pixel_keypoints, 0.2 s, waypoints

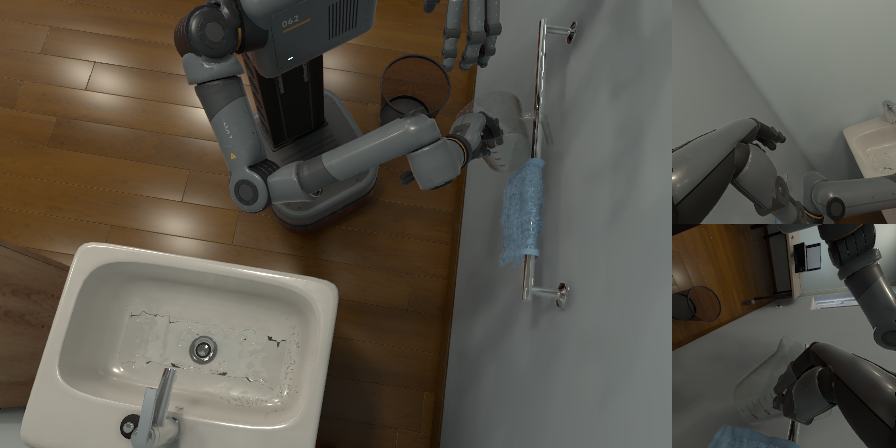R 299 -155 1031, 70 23 68, 10 -97 22, 0, tips 17 38 123, 24 53 124, 6 50 122, -13 53 120. L 144 -258 687, -6 54 84, -21 -83 52, 96, tips 17 13 122, 29 -106 123, 6 -107 125, -18 -107 121. Camera 1263, 1 -28 -96

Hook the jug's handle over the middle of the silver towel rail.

R617372541652408533652394533t503530486i499487494m500493496r500496498 L630109500
